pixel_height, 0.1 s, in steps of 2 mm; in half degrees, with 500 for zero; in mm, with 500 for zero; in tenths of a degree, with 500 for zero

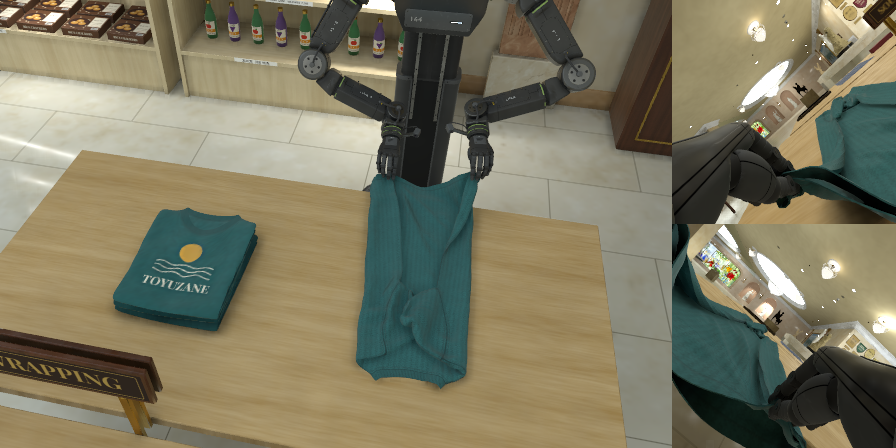R 183 1223 1415, -8 83 -55, -12 -55 -82, 0, tips 12 34 105, 19 42 106, 5 43 106, -10 38 102, -23 40 92. L 409 1154 1336, -2 82 -57, 3 57 82, 0, tips 13 -34 105, 18 -42 106, 4 -39 105, -11 -38 102, -23 -40 92. Base. Camera 2055, 1 71 70, 100 -1 0

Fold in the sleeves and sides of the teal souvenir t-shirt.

R390176413501500500500t506538478i496479489m500488493r500500500l500501500 L473175451t505463478i496522488m500510494r500500500l500500500 B500500500
